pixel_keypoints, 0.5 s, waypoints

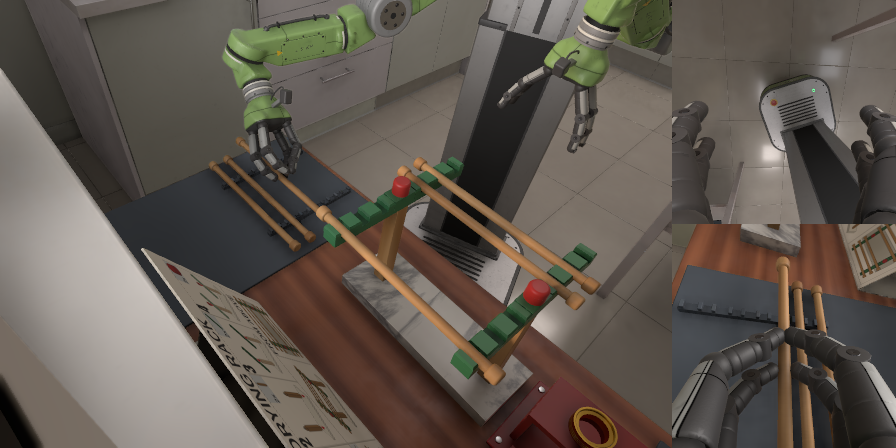R -105 -107 900, 31 95 -2, -70 21 -68, 0, tips 18 -6 146, 18 7 146, -18 12 147, -18 -12 147. L 377 -189 819, -19 68 71, -66 -62 41, 126, tips 18 74 147, 18 -74 147, -18 -74 147, -18 74 147. Base. Camera 652, 5 -69 -72

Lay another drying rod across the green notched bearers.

R430240314456341314446342311t500502499i500497499m500494498r500506498 L741253500671314500739377500 B500500500
